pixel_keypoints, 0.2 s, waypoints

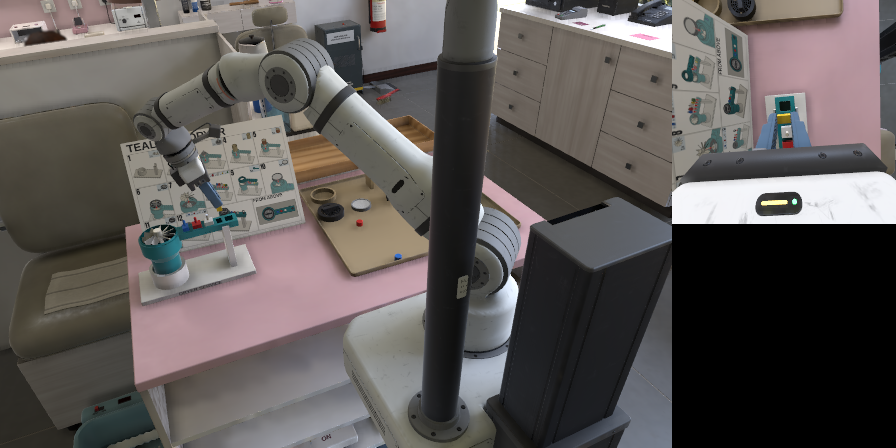R -277 -57 1148, 38 69 61, 36 49 -79, 19. Base. Camera 771, -6 -83 -56

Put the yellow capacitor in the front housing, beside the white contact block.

R348408500377464494378471507 B500500500
